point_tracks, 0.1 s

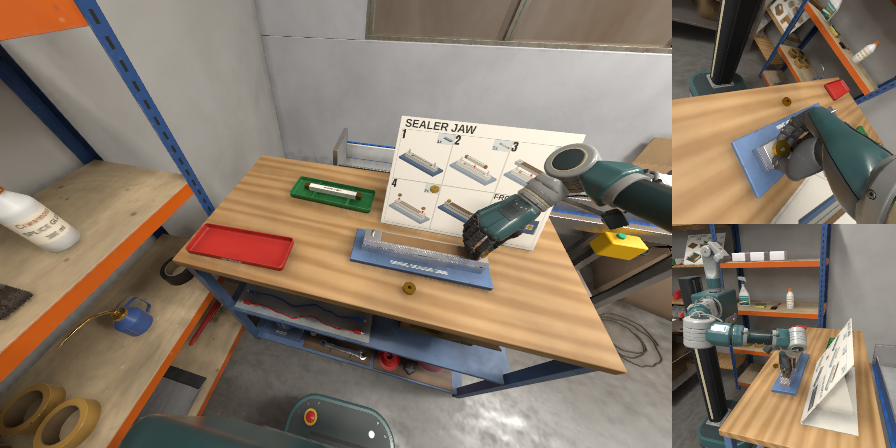R 344 64 527, 0 66 75, -95 24 -22, 21, tips 15 29 124, 22 65 125, 4 64 125, -13 58 122, -28 60 109. Base. Camera 521, 0 -66 -75
0: (511.9, 215.0, 0.437)
1: (488.6, 247.8, 0.532)
2: (474.6, 252.5, 0.523)
3: (0.015, 0.029, 0.124)
4: (0.022, 0.065, 0.125)
5: (0.004, 0.064, 0.125)
6: (-0.013, 0.058, 0.122)
7: (-0.028, 0.060, 0.109)
base: (0.000, 0.000, 0.000)

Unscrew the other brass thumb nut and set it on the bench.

0: (511.9, 214.5, 0.438)
1: (484.3, 246.5, 0.534)
2: (479.6, 252.9, 0.522)
3: (0.017, 0.048, 0.118)
4: (0.021, 0.051, 0.121)
5: (0.004, 0.056, 0.122)
